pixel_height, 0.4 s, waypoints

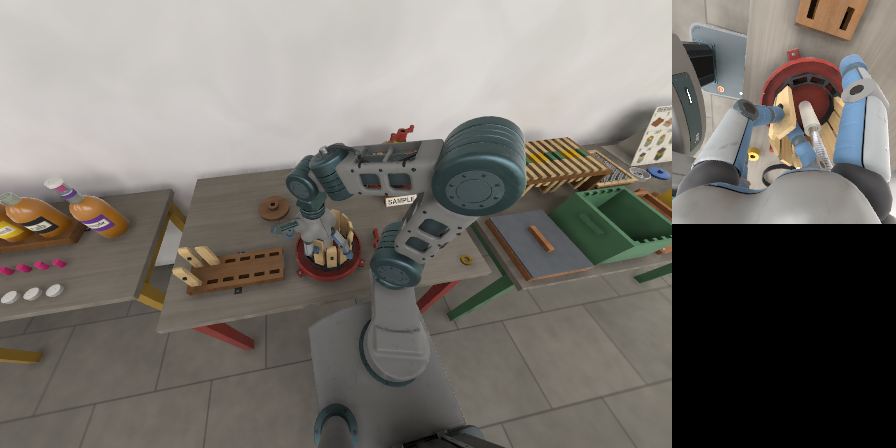R -54 572 341, 1 100 0, 34 0 94, 6, tips 0 -13 156, 98 0 156, 0 13 156, -98 0 156. Base. Head -12 54. Camera 761, 0 81 59, 100 0 0

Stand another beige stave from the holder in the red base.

R317246171500500500494t500512493i500500500m500480488r500500500 B500500500
